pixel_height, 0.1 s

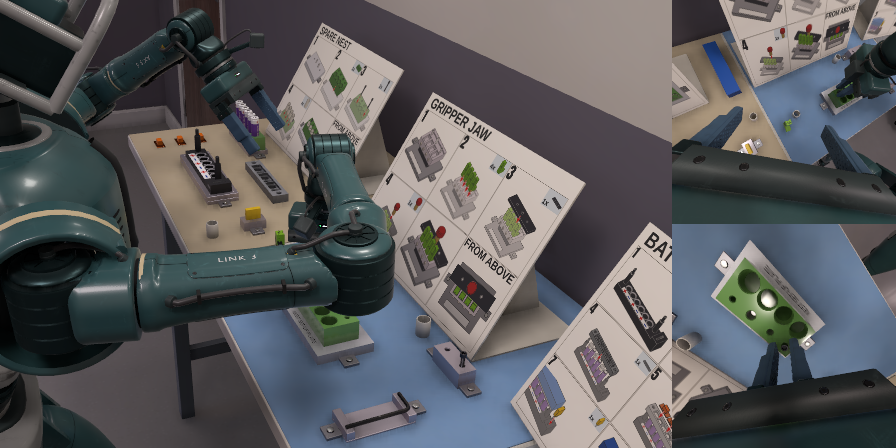R 0 628 1014, -1 100 0, -99 -1 15, 17. L -110 472 1230, 59 79 -18, -29 0 -96, 110. Base. Camera 692, 1 46 89, 100 -3 0

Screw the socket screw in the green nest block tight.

R325278064500494500500 L264133219500500500500
